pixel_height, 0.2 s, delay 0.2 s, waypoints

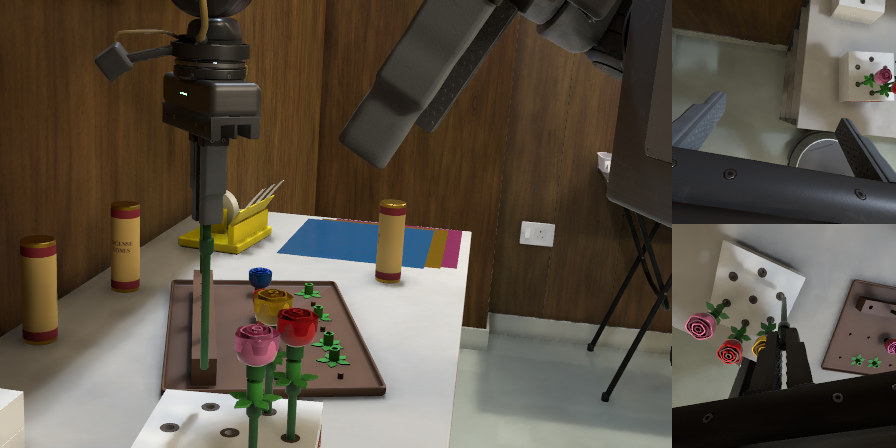R -108 184 777, 0 100 0, -53 0 85, 6. L 34 43 385, -48 87 13, 26 0 96, 110. Base. Camera 451, 1 24 97, 100 -6 0

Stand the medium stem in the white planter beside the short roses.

R248240252500500500494 L406113409500500499500 B500500500
